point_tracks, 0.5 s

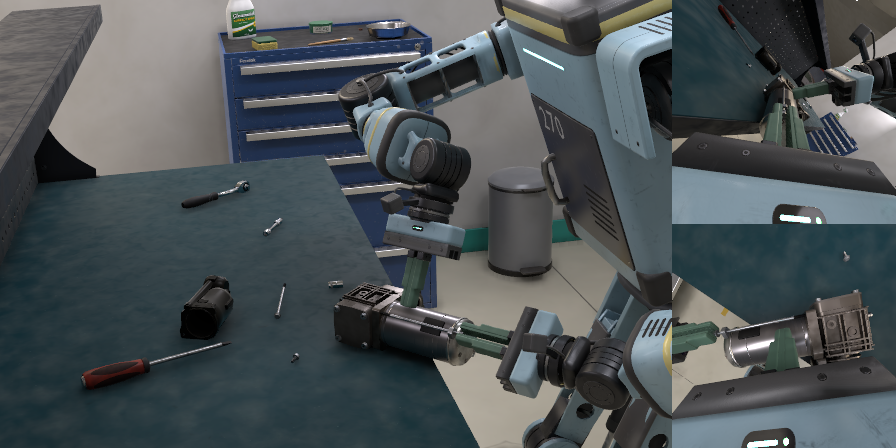R 111 113 1457, -22 97 -1, -81 -18 56, 0. L 187 158 1376, -81 -18 56, 44 -82 37, 7. Base. Camera 697, -5 -94 -34
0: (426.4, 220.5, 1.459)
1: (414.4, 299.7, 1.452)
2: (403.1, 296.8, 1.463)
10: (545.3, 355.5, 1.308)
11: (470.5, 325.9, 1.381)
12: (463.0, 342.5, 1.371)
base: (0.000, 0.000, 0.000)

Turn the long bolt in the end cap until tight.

0: (425.9, 226.6, 1.461)
1: (414.5, 305.8, 1.455)
2: (403.2, 302.8, 1.466)
10: (545.0, 357.3, 1.308)
11: (470.8, 324.5, 1.380)
12: (462.3, 345.5, 1.370)
